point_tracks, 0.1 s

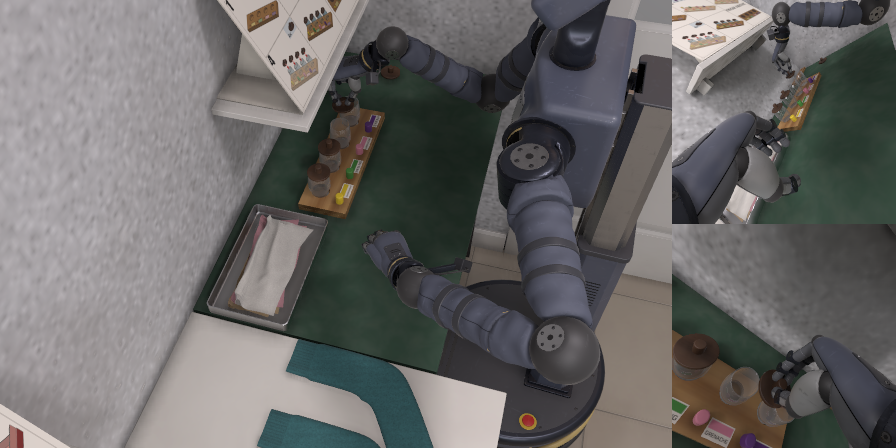R 17 -310 1801, -3 59 81, -96 -25 14, 7, tips 15 34 123, 24 55 125, 5 58 125, -11 43 55, -22 42 51. L 112 74 1477, -6 32 95, 31 91 -29, 40, tips 15 -19 124, 21 -74 125, 4 -74 126, -13 -75 122, -28 -77 110. Base. Camera 1372, -5 -61 -79
0: (343.8, 61.7, 1.704)
1: (346.9, 99.9, 1.799)
2: (336.6, 97.5, 1.803)
3: (0.015, 0.034, 0.123)
4: (0.024, 0.055, 0.125)
5: (0.005, 0.058, 0.125)
6: (-0.011, 0.043, 0.055)
7: (-0.022, 0.042, 0.051)
10: (398.3, 241.8, 1.364)
11: (394.7, 272.7, 1.469)
12: (385.0, 245.6, 1.486)
13: (0.015, -0.019, 0.124)
14: (0.021, -0.074, 0.125)
15: (0.004, -0.074, 0.126)
16: (-0.013, -0.075, 0.122)
17: (-0.028, -0.077, 0.110)
base: (0.000, 0.000, 0.000)

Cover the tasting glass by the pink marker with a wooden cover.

0: (341.0, 69.3, 1.696)
1: (343.4, 107.2, 1.791)
2: (335.6, 105.6, 1.793)
3: (0.016, 0.047, 0.119)
4: (0.022, 0.049, 0.123)
5: (0.005, 0.052, 0.122)
6: (-0.011, 0.044, 0.055)
7: (-0.021, 0.041, 0.051)
10: (398.4, 241.9, 1.364)
11: (394.7, 272.7, 1.469)
12: (385.0, 245.7, 1.486)
13: (0.015, -0.020, 0.124)
15: (0.004, -0.074, 0.125)
17: (-0.027, -0.076, 0.109)
